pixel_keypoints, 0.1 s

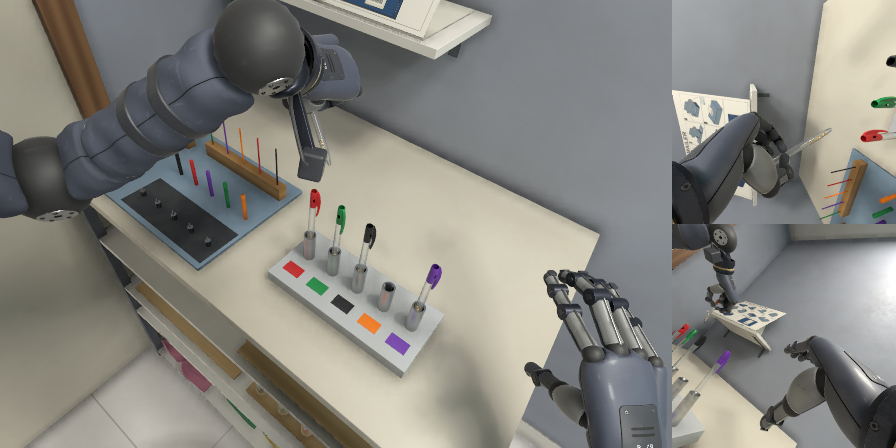R 227 112 433, -10 -37 92, 4 -93 -37, 96, tips 15 -12 123, 21 106 124, 4 106 125, -13 107 122, -28 104 102. L -32 -159 544, -34 3 94, -88 34 -33, 0, tips 17 -36 107, 19 -53 108, 6 -45 65, -10 -42 58, -21 -41 52. Base. Camera 553, 8 -68 -72

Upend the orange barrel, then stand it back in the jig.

R793790500t500500500i500500500r500500500 L514300469477337481494331480t500496498i501505497m500500500r500500500l500500500 B500500500
